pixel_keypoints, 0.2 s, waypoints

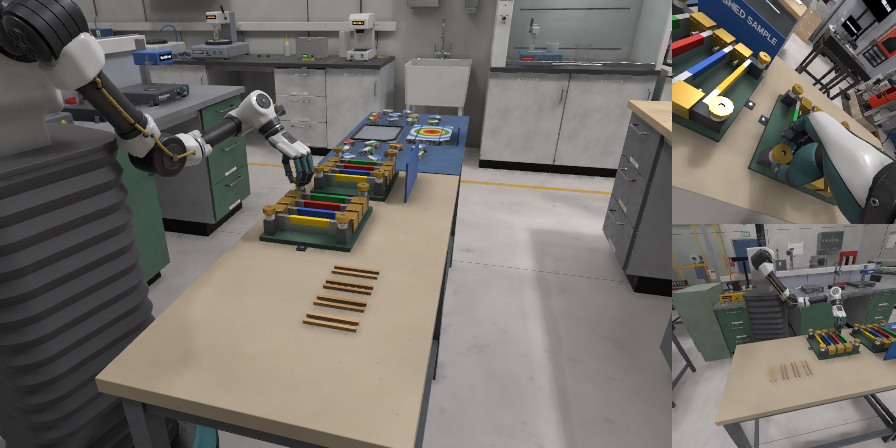R -105 -124 1310, 1 90 43, 93 14 -33, 24, tips 16 28 124, 22 68 126, 4 67 125, -12 63 122, -27 65 110. Base. Camera 1381, -1 -90 -43

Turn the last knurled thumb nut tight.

R459369499461430503464435496t501514497i499490497m500495499r500498500l500499500 B501500501
